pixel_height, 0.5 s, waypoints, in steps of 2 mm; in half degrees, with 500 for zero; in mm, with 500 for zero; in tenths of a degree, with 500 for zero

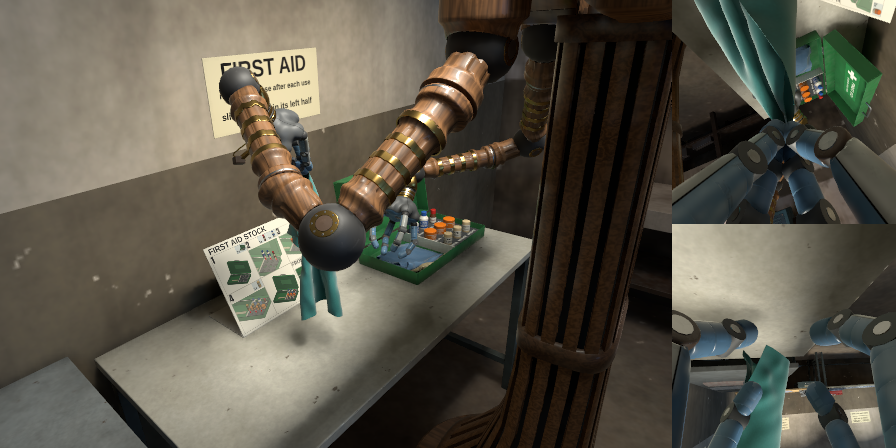R 141 675 1342, -36 72 -60, 26 -54 -80, 69, tips 0 -45 179, 44 0 179, 0 44 179, -44 0 179. L -101 319 1129, 37 76 54, -91 17 38, 0, tips 0 9 181, 10 0 184, 0 -10 184, -9 0 183. Base. Camera 1678, -2 40 92, 100 5 0

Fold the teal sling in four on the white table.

R380253499482495514499t500500500i500500500r500500500 L302159686501514505500t500471480i455500469m500545469r545500469 B500499500
